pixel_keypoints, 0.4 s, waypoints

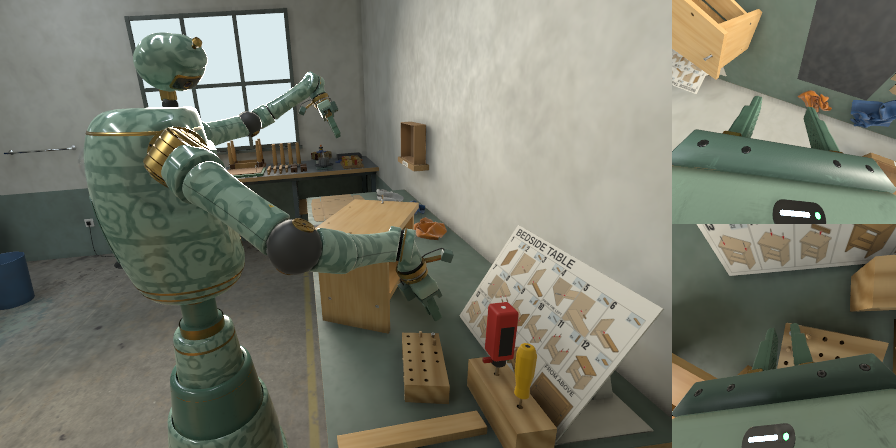R 235 213 911, 45 80 40, 26 31 -91, 19. L 5 -351 1458, 45 89 5, 3 -7 100, 60. Base. Camera 1443, -7 -94 -32

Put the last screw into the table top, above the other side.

R575583496588630500599646492 L486322500500366500500361500 B500500500
